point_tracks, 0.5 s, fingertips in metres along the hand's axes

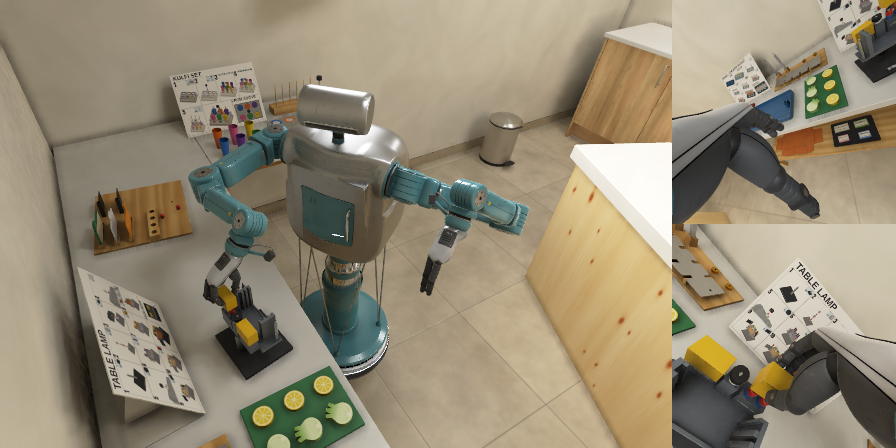R -295 194 1168, -3 75 66, -77 40 -50, 25, tips 15 25 124, 24 65 126, 7 66 125. L 251 129 1121, -3 75 66, 50 -56 66, 96, tips 15 12 123, 21 -106 124, 4 -106 125. Base. Camera 1129, 3 -75 -66
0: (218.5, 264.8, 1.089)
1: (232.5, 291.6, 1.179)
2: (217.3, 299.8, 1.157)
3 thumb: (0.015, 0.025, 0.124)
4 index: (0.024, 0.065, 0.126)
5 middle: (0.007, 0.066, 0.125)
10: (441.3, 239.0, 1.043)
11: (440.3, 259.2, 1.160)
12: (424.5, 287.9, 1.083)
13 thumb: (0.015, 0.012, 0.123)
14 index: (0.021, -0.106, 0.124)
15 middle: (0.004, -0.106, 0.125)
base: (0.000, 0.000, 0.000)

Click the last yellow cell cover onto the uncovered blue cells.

0: (218.9, 267.4, 1.097)
1: (230.5, 295.4, 1.183)
2: (220.4, 300.8, 1.168)
3 thumb: (0.017, 0.049, 0.117)
4 index: (0.022, 0.051, 0.121)
5 middle: (0.006, 0.055, 0.121)
10: (441.3, 239.0, 1.043)
11: (440.3, 259.1, 1.160)
12: (424.4, 287.8, 1.083)
